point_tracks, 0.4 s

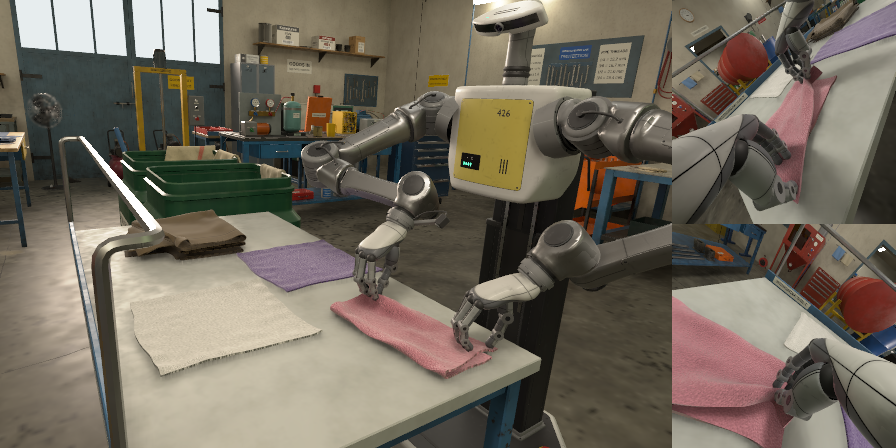R 89 144 951, -4 96 27, -84 11 -54, 0, tips 18 49 132, 27 63 136, 7 63 135, -11 56 131. L 269 218 831, -14 96 26, 99 13 8, 33, tips 15 -29 133, 24 -77 136, 6 -78 135, -11 -78 131. Base. Camera 1236, 4 -96 -26
0: (380.0, 236.5, 0.919)
1: (379.8, 288.7, 0.957)
2: (372.5, 290.5, 0.946)
3: (0.018, 0.049, 0.132)
4: (0.027, 0.063, 0.136)
5: (0.007, 0.063, 0.135)
6: (-0.011, 0.056, 0.131)
10: (492.6, 279.8, 0.800)
11: (491.1, 340.0, 0.833)
12: (464.2, 337.1, 0.829)
13: (0.015, -0.029, 0.133)
14: (0.024, -0.077, 0.136)
15: (0.006, -0.078, 0.135)
16: (-0.011, -0.078, 0.131)
base: (0.000, 0.000, 0.000)

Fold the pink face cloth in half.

0: (379.9, 236.6, 0.919)
1: (379.8, 288.8, 0.956)
2: (372.5, 290.6, 0.946)
3: (0.021, 0.077, 0.116)
4: (0.022, 0.042, 0.126)
5: (0.006, 0.051, 0.129)
10: (492.1, 281.7, 0.800)
11: (495.3, 342.1, 0.834)
12: (460.5, 338.7, 0.829)
13: (0.012, -0.016, 0.135)
14: (0.025, -0.079, 0.135)
15: (0.007, -0.079, 0.136)
16: (-0.011, -0.079, 0.131)
